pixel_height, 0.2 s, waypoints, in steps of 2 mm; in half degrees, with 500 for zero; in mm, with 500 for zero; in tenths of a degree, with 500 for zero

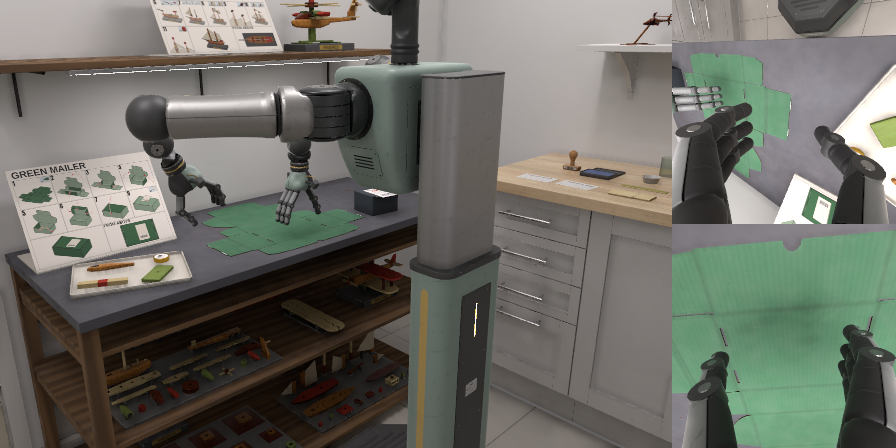R -122 563 1846, -1 100 0, -74 -1 -67, 126, tips 0 -75 145, 23 74 147, 0 74 147, -23 74 147. L -369 466 1575, 37 87 33, -65 50 -57, 72, tips 0 45 145, 23 -44 147, 0 -44 147, -23 -44 147. Base. Camera 1423, 0 31 95, 100 1 0

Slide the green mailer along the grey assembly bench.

R300220418500500501500i500500500m500500500r500500500 L204209478500500500501t500500500i500500500m500500500r500500500 B500500500
